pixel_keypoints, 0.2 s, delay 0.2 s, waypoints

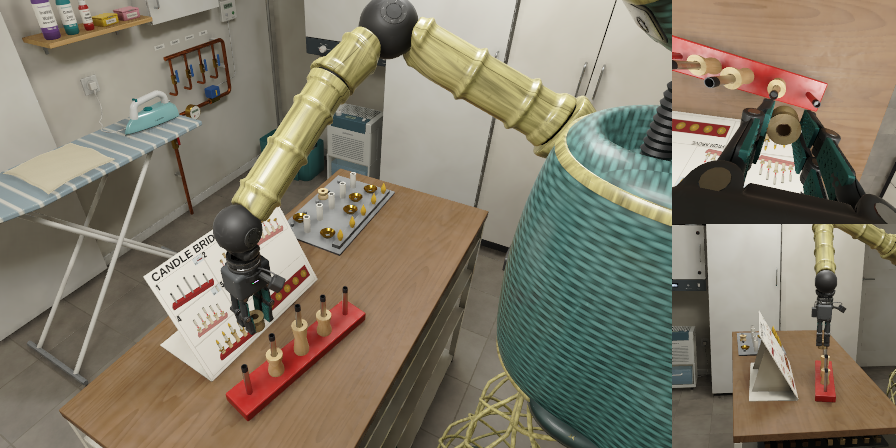R -171 192 955, 2 80 61, -69 45 -57, 34. Base. Camera 947, -1 -80 -60

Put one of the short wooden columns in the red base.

R395626483412675482395695486 B500500500
